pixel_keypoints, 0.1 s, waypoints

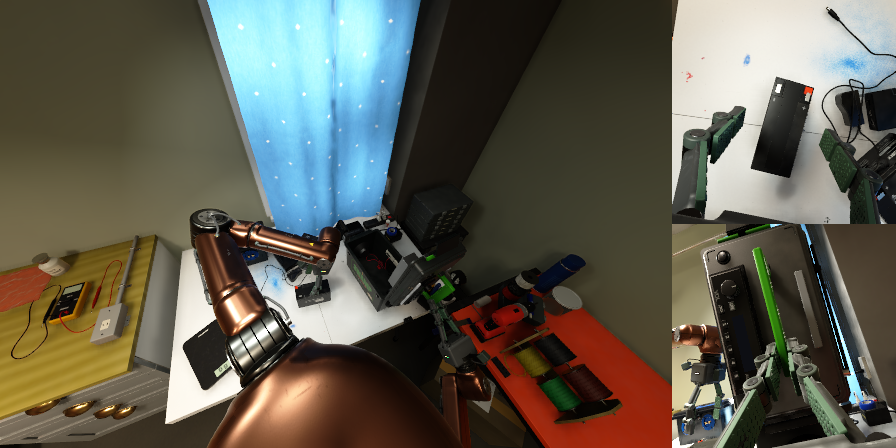R 335 269 754, -39 -91 18, 90 -32 31, 11. L -103 241 928, -30 70 65, -26 -71 65, 96. Camera 1010, 0 -68 -74

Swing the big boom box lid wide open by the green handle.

R610675537594627520599623515 L482559501472566501477603500
